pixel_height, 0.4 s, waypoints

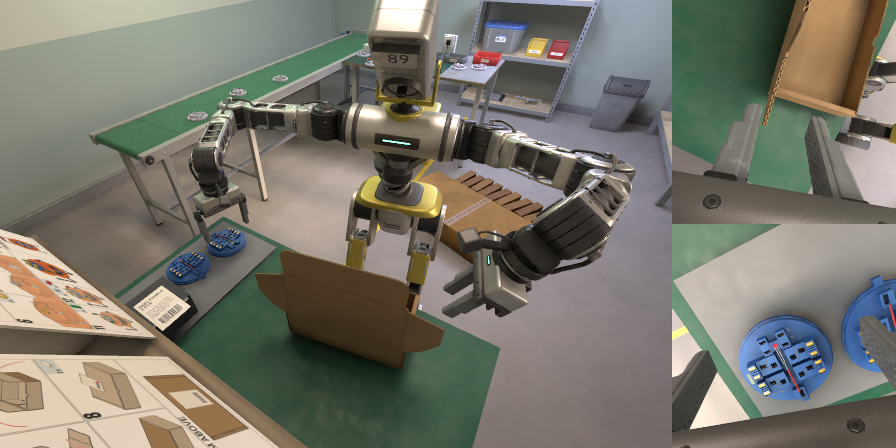R -322 609 687, 1 100 -8, -70 -5 -71, 110. L 180 452 324, -44 88 16, 28 -3 96, 35. Base. Camera 730, -2 66 75, 100 3 0

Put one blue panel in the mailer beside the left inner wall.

R215217115509476503500 L440301277499509500500 B500500500
